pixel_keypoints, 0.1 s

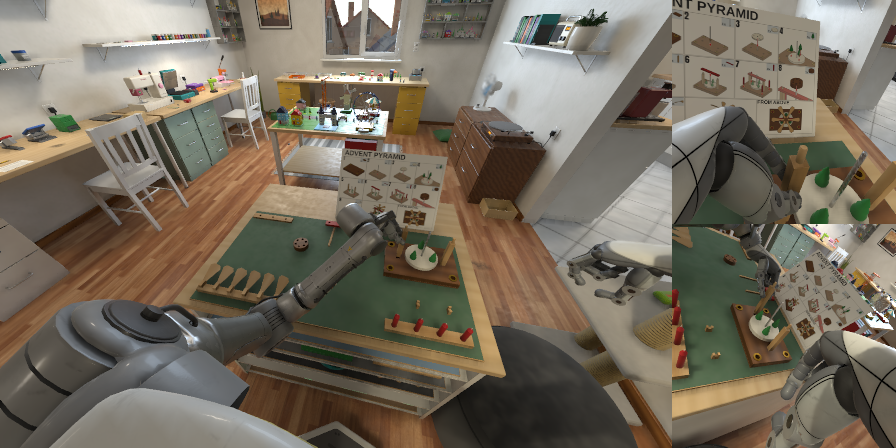R 523 133 463, 0 75 66, -51 -57 65, 6, tips 17 35 123, 18 67 124, 7 47 80, -11 44 71. L 215 46 738, 68 63 38, -16 63 -76, 4, tips 16 -35 134, 17 -63 136, 7 -48 69, -11 -46 61. Base. Camera 648, 0 -75 -66

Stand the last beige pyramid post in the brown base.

R802536500756600504744590496t500501500i500499500m500500500r500500500 L541487504563523510564519499t500492498i501508497m500500500r500500500 B500500500
